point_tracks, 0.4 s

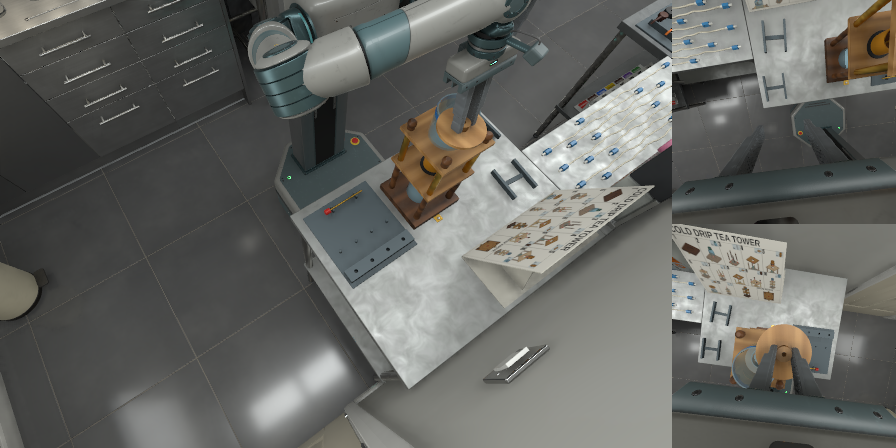R 266 -212 775, 7 52 85, -83 51 -24, 27. L 453 -511 1016, -2 39 92, -83 51 -23, 73. Base. Camera 1901, 2 -39 -92
0: (477.7, 70.8, 0.673)
1: (471.6, 116.0, 0.780)
2: (454.7, 126.0, 0.769)
10: (523.1, -7.2, 0.906)
11: (489.1, 41.7, 1.005)
12: (513.9, 28.3, 1.027)
base: (0.000, 0.000, 0.000)

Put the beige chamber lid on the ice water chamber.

0: (479.6, 42.6, 0.708)
1: (471.9, 90.4, 0.815)
2: (459.1, 97.7, 0.806)
10: (523.0, -7.4, 0.906)
11: (489.0, 41.5, 1.006)
12: (513.8, 28.2, 1.027)
